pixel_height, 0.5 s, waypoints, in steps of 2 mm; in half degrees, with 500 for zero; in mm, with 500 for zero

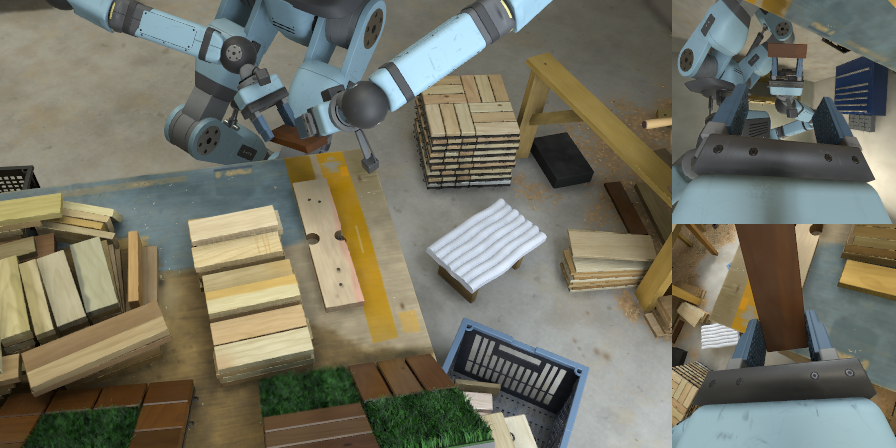R -102 1006 1089, 50 60 -63, -79 1 -62, 49. L -8 875 971, -39 72 57, -86 -7 -50, 80. Camera 1865, 1 77 64, 100 -2 0

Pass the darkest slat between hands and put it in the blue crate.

R264126444479496485490 L310126498516479500500
